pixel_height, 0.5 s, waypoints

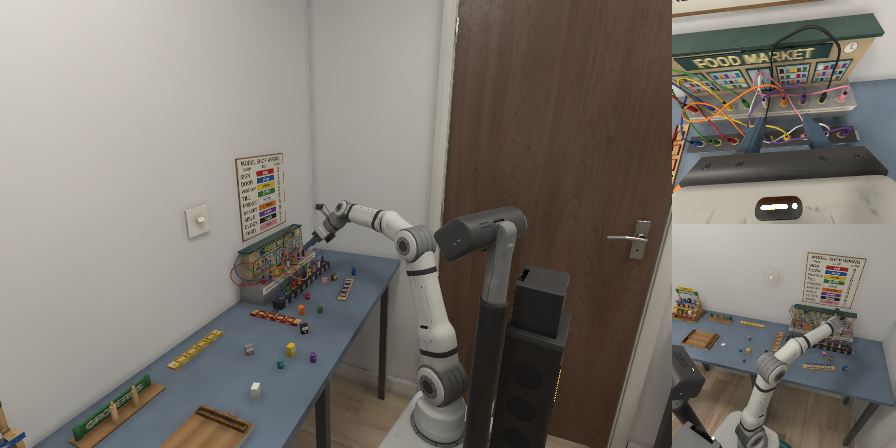R -113 459 1318, -67 69 27, 38 0 92, 54. Base. Camera 622, 0 27 96, 100 1 0

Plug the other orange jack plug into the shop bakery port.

R329239195499501500506 B501500500
